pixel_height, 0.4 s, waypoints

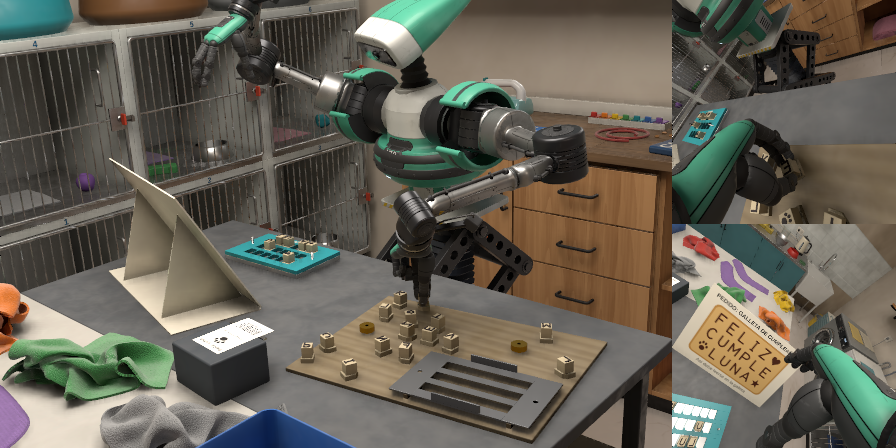R -255 242 1794, 0 100 0, -83 0 -56, 96, tips 15 -12 123, 21 106 124, 4 106 125, -13 107 122, -28 104 102. L 126 620 1409, 0 100 -1, -3 -1 -100, 15, tips 15 -32 124, 24 -62 125, 7 -62 125, -10 -40 61, -21 -40 56. Base. Camera 667, -2 32 95, 100 6 0

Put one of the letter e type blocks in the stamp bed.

R226077424500500500500 L388268091500460501486t501484495i499509497m499509497r500499495l500499497 B500500500
